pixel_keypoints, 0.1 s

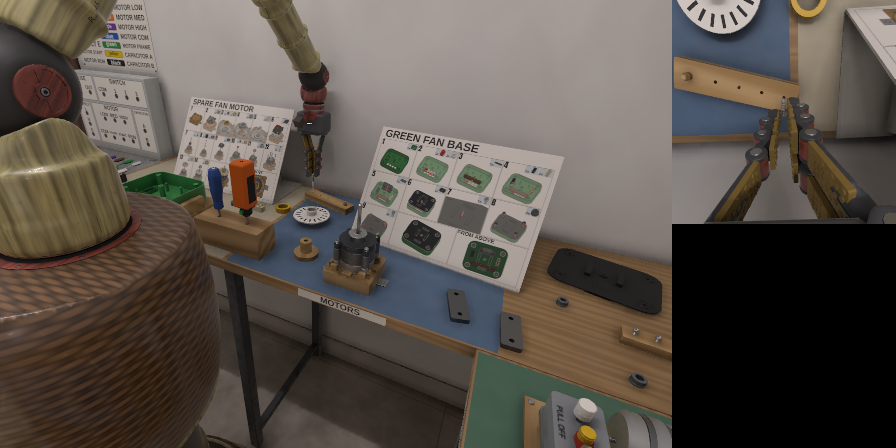R -70 -171 1112, -3 88 48, -90 -23 37, 8. Base. Camera 484, 3 -88 -48

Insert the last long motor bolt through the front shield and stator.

R479351468481410471476408468
